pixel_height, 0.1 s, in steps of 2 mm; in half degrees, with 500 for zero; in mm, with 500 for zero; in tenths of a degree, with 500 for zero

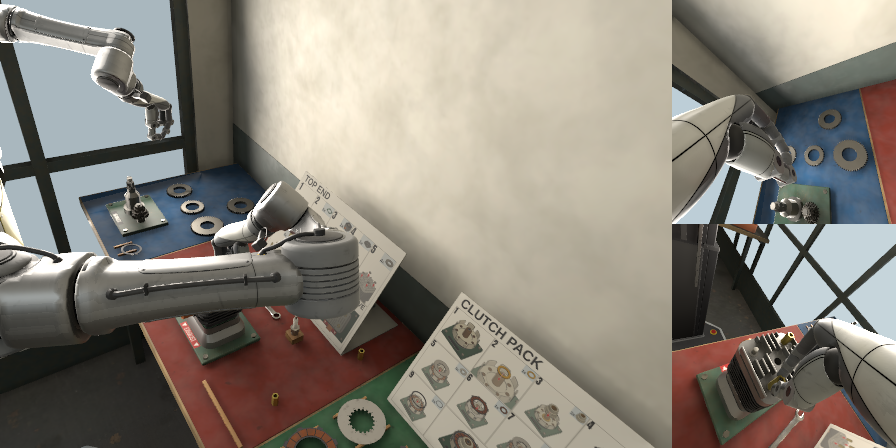R -155 713 783, 1 100 -2, -94 2 34, 0, tips 17 39 134, 17 62 135, 7 49 68, -11 47 60. L -417 588 1164, 0 100 0, -40 0 -91, 0, tips 19 -44 122, 19 -57 123, 7 -47 74, -11 -45 65. Base. Camera 1757, 6 58 82, 99 -11 0

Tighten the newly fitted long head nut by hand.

R231271522502553501500t505540478i508463478m500499500r500499500 L159136585500500500500t501497499i500503499m500500500r500500501 B500500500
